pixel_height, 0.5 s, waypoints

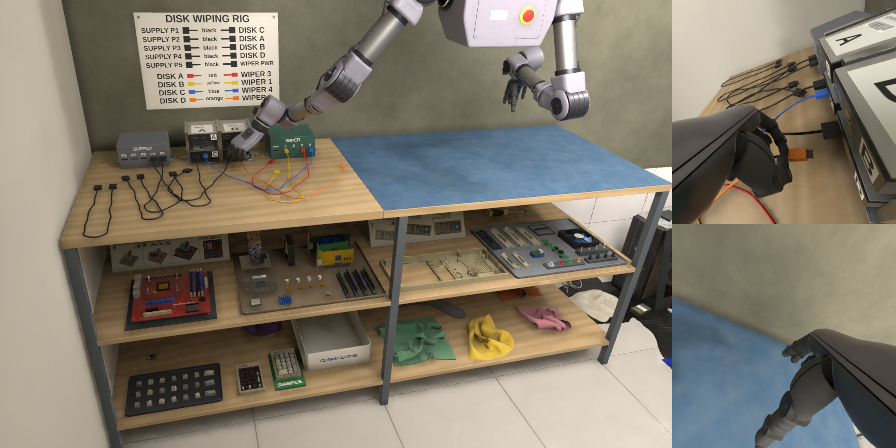R 697 548 2039, 0 100 0, 9 0 100, 96, tips 15 -12 123, 26 105 124, 5 106 125, -16 106 122, -40 102 103. L -313 704 1755, -11 98 18, 79 -3 62, 0, tips 16 -44 108, 22 -55 110, 5 -45 65, -12 -42 58, -28 -40 52. Base. Camera 736, 2 47 88, 100 -3 0

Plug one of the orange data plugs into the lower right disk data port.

R509104188500500500500 L239158028501499501501t500496498i500504498m500500500r500499500l500500499 B500500500
